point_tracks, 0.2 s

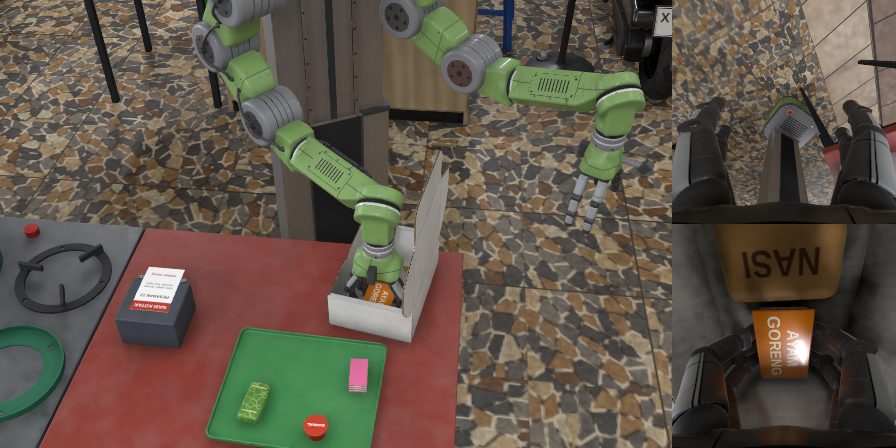R 84 154 1533, 4 73 68, 95 19 -26, 49, tips 18 -32 146, 18 33 146, -18 32 147, -18 -33 146. L 516 -43 1545, 4 74 67, -58 56 -58, 126, tips 18 74 147, 18 -74 147, -18 -74 147, -18 74 147. Base. Camera 1179, -4 -74 -68
0: (377.5, 258.2, 1.451)
1: (360.8, 296.7, 1.542)
2: (394.1, 304.2, 1.524)
3: (0.018, -0.032, 0.146)
4: (0.018, 0.033, 0.146)
5: (-0.018, 0.032, 0.147)
6: (-0.018, -0.033, 0.146)
10: (603.5, 154.0, 1.464)
11: (577.4, 222.3, 1.502)
12: (605.8, 182.4, 1.588)
13: (0.018, 0.074, 0.147)
14: (0.018, -0.074, 0.147)
15: (-0.018, -0.074, 0.147)
16: (-0.018, 0.074, 0.147)
base: (0.000, 0.000, 0.000)

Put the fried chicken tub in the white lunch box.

0: (377.6, 259.8, 1.455)
1: (364.8, 299.0, 1.544)
2: (390.7, 304.8, 1.530)
3: (0.018, -0.021, 0.144)
4: (0.018, 0.015, 0.142)
5: (-0.018, 0.014, 0.143)
6: (-0.018, -0.015, 0.143)
10: (603.4, 154.0, 1.464)
11: (577.4, 222.3, 1.502)
12: (605.8, 182.5, 1.588)
